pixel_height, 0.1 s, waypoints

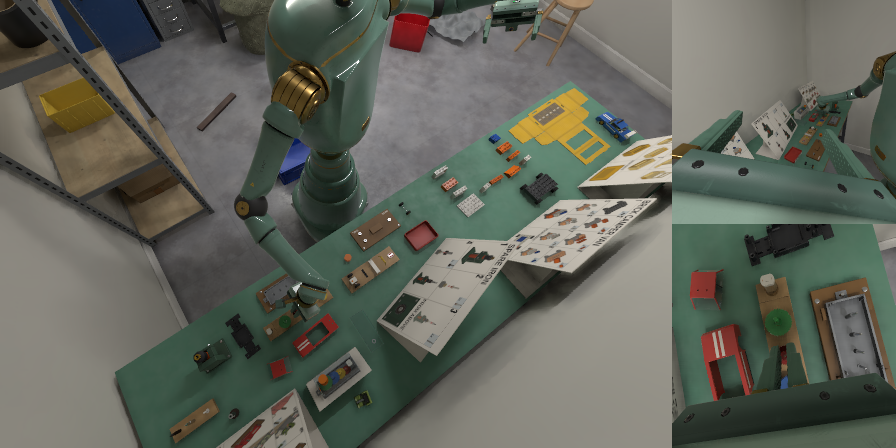R -116 1045 104, -33 91 -25, -56 2 83, 9. L 497 572 805, -33 7 -94, -88 34 33, 110. Base. Camera 1092, 2 93 38, 100 -2 0

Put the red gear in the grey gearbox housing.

R294310062500499501491 L508035520500500500500 B500501500
